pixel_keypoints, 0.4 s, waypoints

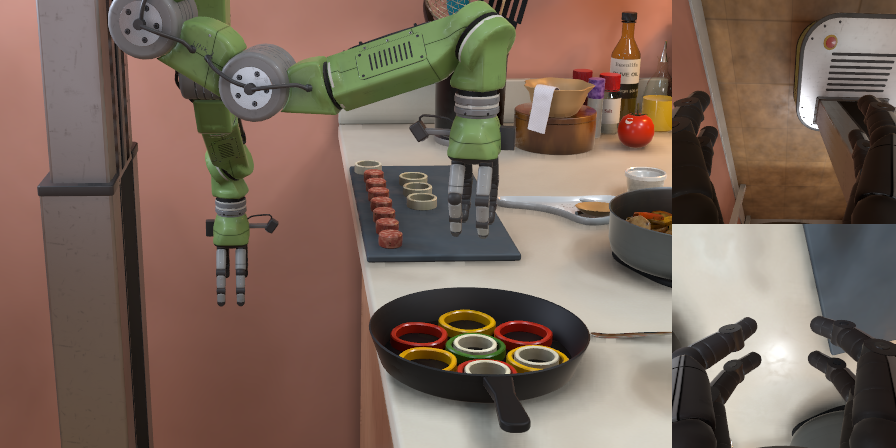R 190 -5 1500, 1 95 30, 25 -29 92, 47, tips 19 -31 146, 18 31 146, -18 31 146, -18 -31 147. L -202 120 2130, 0 95 31, 4 31 -95, 126, tips 18 74 147, 18 -74 147, -18 -74 147, -18 74 147. Base. Camera 1455, 0 -95 -31

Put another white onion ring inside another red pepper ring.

R609332592607457591607438591t500500500i500500500m500500500r500500500 L395503500 B500500500
